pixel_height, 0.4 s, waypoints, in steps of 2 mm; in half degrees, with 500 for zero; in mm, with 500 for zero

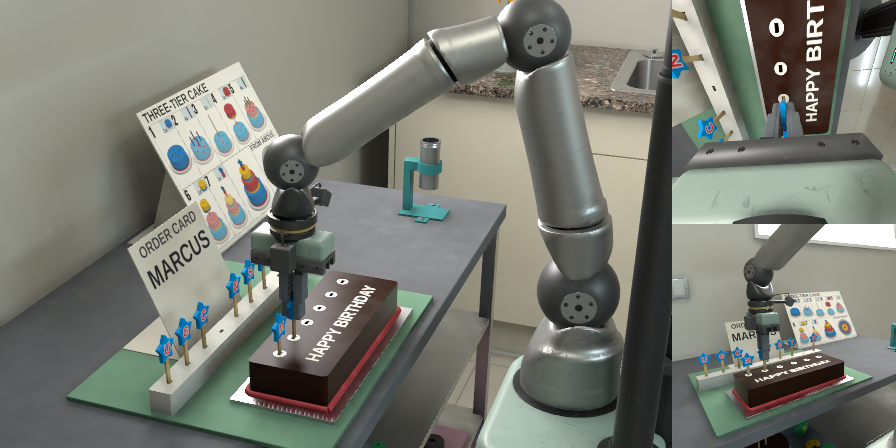R -59 692 1331, 0 100 0, 93 0 -36, 7. Camera 1688, 0 39 92, 100 0 0

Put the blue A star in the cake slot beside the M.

R293313494500500500501
